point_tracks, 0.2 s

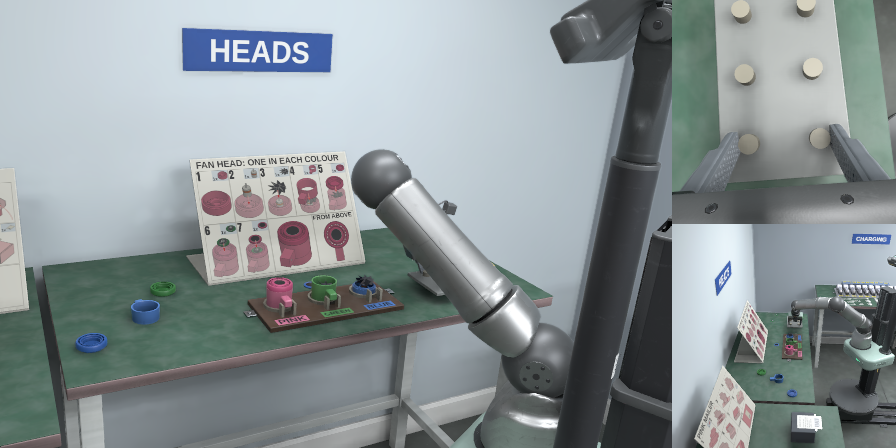R 232 120 1548, 32 81 49, 46 32 -83, 81. Base. Camera 644, 6 -94 -32
0: (419.8, 233.1, 1.490)
1: (421.0, 265.9, 1.590)
2: (445.9, 282.2, 1.507)
base: (0.000, 0.000, 0.000)

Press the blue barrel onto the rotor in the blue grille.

0: (419.1, 237.8, 1.492)
1: (422.0, 271.1, 1.588)
2: (443.6, 285.6, 1.515)
